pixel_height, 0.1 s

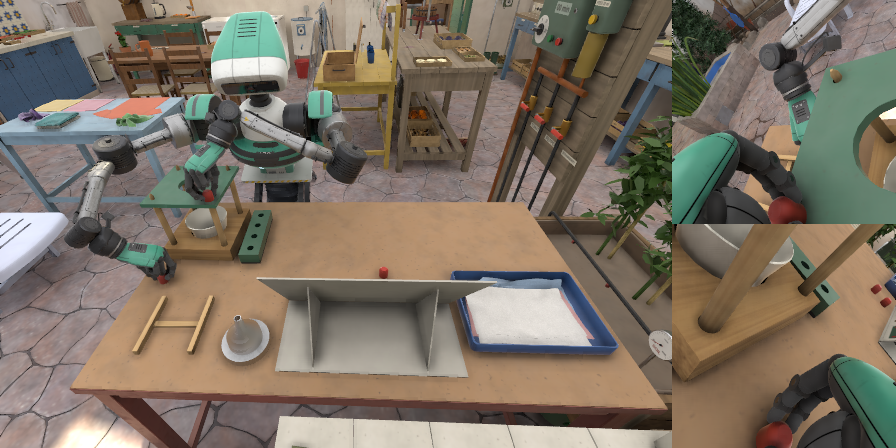R -523 669 608, 1 100 -4, 96 0 29, 17, tips 15 30 124, 24 61 125, 4 62 125, -10 43 56, -22 42 51. L -364 464 709, 0 99 -14, 75 9 66, 14, tips 14 -31 124, 24 -57 124, 9 -63 125, -10 -43 56, -22 -42 51. Base. Camera 696, -2 63 77, 100 3 0

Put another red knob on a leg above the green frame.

R160274025500500500485t502529489i497485494m501485493r500499500l501499500 L207197219501500499486t506461481i496515493m496523488r500500500l500500500 B500500500
